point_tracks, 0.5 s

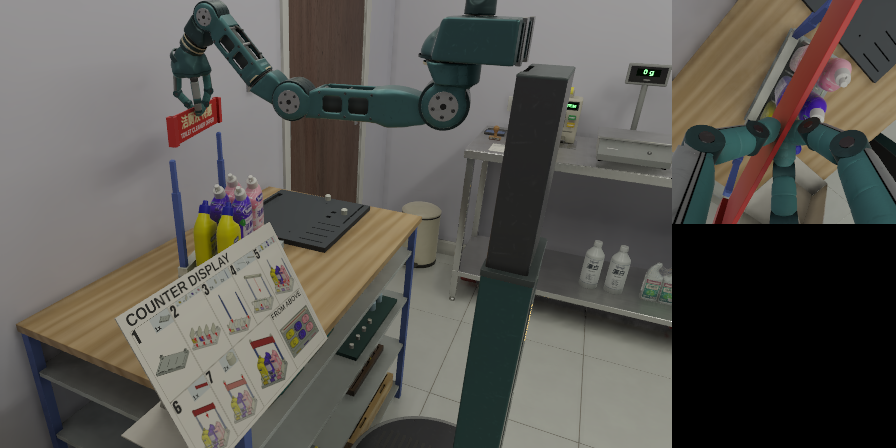R -354 -293 1291, -1 83 56, 98 11 -15, 0, tips 0 -11 151, 5 3 151, -6 3 151. Base. Camera 718, 2 -91 -41
0: (189.5, 61.8, 1.223)
1: (193.2, 108.6, 1.292)
2: (200.5, 109.2, 1.289)
3: (0.000, -0.011, 0.151)
4: (0.005, 0.003, 0.151)
5: (-0.006, 0.003, 0.151)
base: (0.000, 0.000, 0.000)

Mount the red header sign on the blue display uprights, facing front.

0: (186.1, 69.9, 1.219)
1: (183.6, 116.1, 1.290)
2: (204.7, 117.5, 1.282)
3: (0.000, 0.016, 0.132)
4: (-0.028, -0.016, 0.118)
5: (0.028, -0.016, 0.119)
